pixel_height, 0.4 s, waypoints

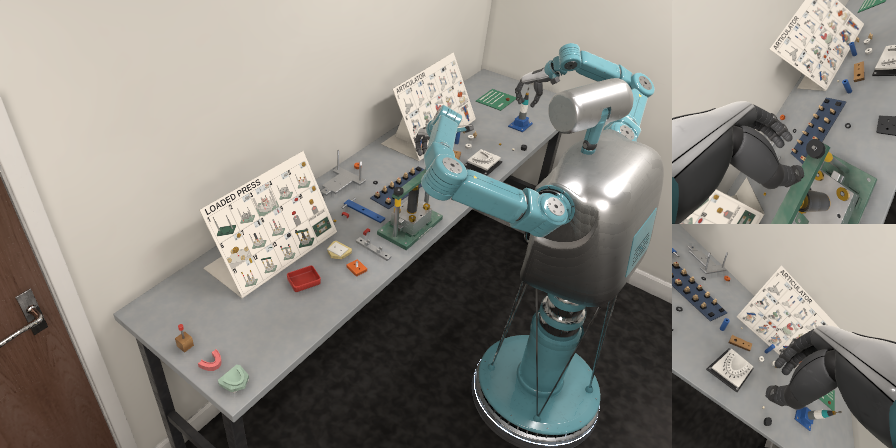R 677 1091 1968, 0 100 0, -75 0 66, 28, tips 15 25 124, 23 69 125, 7 68 126. L 292 1126 1677, 0 100 1, 41 0 -91, 39, tips 15 -20 124, 24 -74 125, 6 -75 125. Base. Camera 1388, 0 64 76, 100 0 0

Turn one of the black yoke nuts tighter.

R526100297500500500501t500500500i501500500m500500500 L415159272499441500501t500501500i500500500m500500500 B500500500
